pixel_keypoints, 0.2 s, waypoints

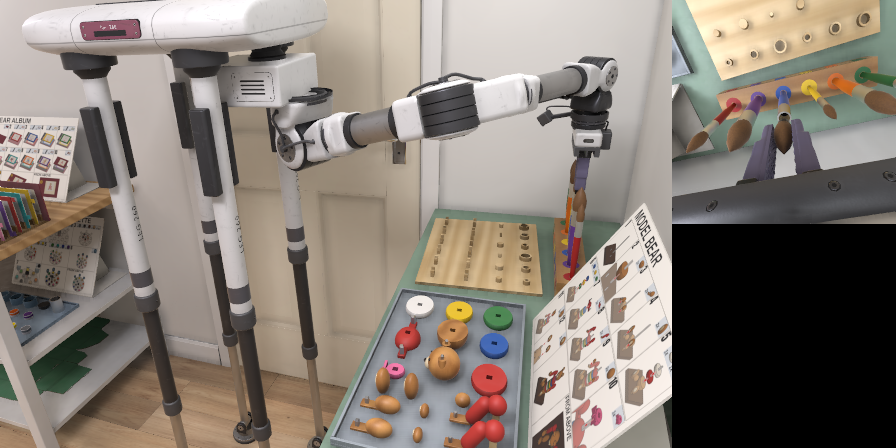R 520 -89 1100, 7 90 42, 35 -42 84, 18. Base. Camera 615, -6 -91 -41

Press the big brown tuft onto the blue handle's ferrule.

R749354500742439507741435493 B500500500
